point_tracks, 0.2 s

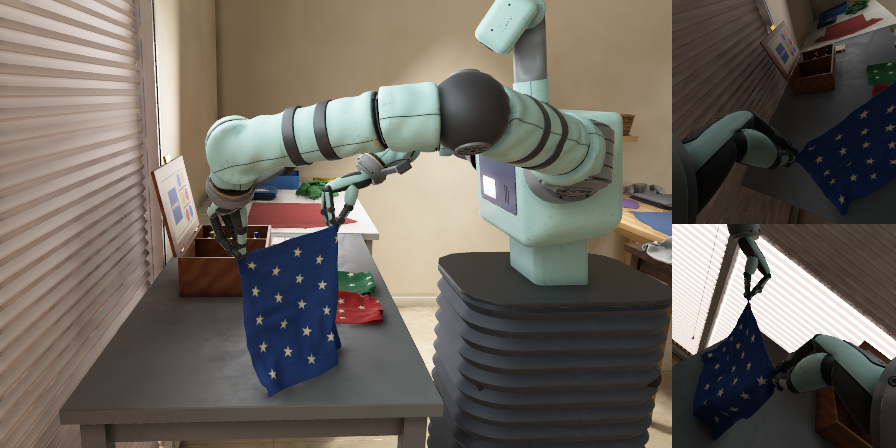R -3 4 991, -17 99 -1, -98 -17 -14, 0, tips 13 38 104, 19 43 106, 3 35 104. L -148 40 822, 23 88 42, 73 13 -67, 0, tips 12 -37 104, 18 -40 105, 4 -34 103. Base. Camera 478, 3 -97 -24
0: (344.3, 161.7, 0.992)
1: (338.8, 225.9, 0.992)
2: (328.3, 224.1, 0.989)
3: (0.013, 0.038, 0.104)
4: (0.019, 0.043, 0.106)
5: (0.003, 0.035, 0.104)
10: (214.0, 178.4, 0.771)
11: (243.0, 250.2, 0.815)
12: (235.2, 248.1, 0.829)
13: (0.012, -0.037, 0.104)
14: (0.018, -0.040, 0.105)
15: (0.004, -0.034, 0.103)
base: (0.000, 0.000, 0.000)

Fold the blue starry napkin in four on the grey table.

0: (338.1, 164.2, 1.003)
1: (332.6, 227.8, 1.003)
2: (322.2, 226.0, 1.000)
3: (0.015, 0.055, 0.096)
4: (0.016, 0.028, 0.099)
5: (0.004, 0.032, 0.101)
10: (209.5, 180.4, 0.784)
11: (236.7, 252.2, 0.826)
12: (229.1, 250.1, 0.839)
13: (0.015, -0.057, 0.095)
14: (0.016, -0.026, 0.098)
15: (0.004, -0.032, 0.102)
